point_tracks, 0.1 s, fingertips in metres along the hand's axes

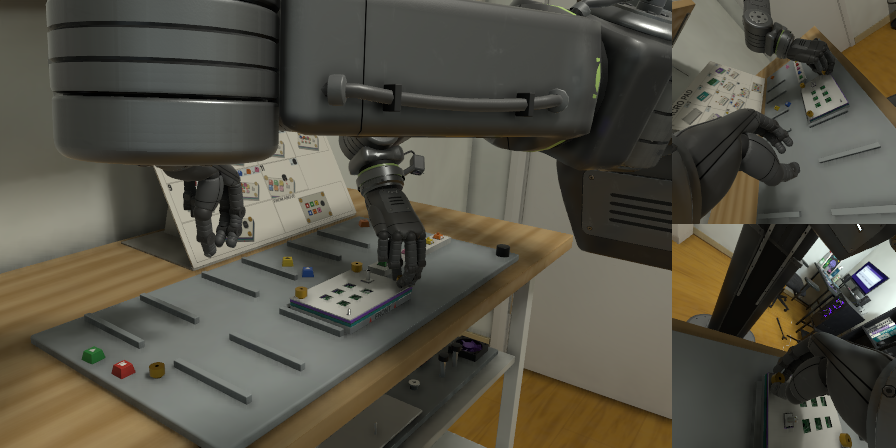R 89 70 836, -3 95 30, 38 29 -88, 9, tips 12 28 105, 20 50 105, 5 49 105, -9 33 55, -18 33 50. L -128 19 672, -3 95 30, -30 28 -91, 21, tips 13 -22 104, 20 -57 105, 5 -56 106, -8 -34 55, -18 -33 50. Base. Camera 361, 3 -95 -30
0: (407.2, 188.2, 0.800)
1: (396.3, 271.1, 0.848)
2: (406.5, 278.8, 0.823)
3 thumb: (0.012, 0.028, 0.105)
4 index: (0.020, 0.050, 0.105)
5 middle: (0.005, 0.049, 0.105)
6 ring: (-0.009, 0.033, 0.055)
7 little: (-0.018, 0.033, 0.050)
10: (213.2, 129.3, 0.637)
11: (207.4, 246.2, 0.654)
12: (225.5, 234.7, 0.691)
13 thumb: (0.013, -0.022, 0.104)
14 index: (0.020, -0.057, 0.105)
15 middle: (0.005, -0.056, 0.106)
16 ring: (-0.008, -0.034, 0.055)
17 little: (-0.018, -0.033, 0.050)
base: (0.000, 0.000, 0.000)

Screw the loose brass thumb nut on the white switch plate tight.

0: (407.7, 188.7, 0.799)
1: (398.8, 272.7, 0.844)
2: (405.0, 278.2, 0.826)
3 thumb: (0.016, 0.050, 0.096)
4 index: (0.018, 0.041, 0.101)
5 middle: (0.005, 0.041, 0.100)
6 ring: (-0.009, 0.033, 0.052)
7 little: (-0.017, 0.033, 0.048)
10: (213.6, 129.2, 0.637)
11: (207.6, 246.1, 0.653)
12: (225.8, 234.6, 0.691)
16 ring: (-0.009, -0.034, 0.055)
17 little: (-0.018, -0.033, 0.049)
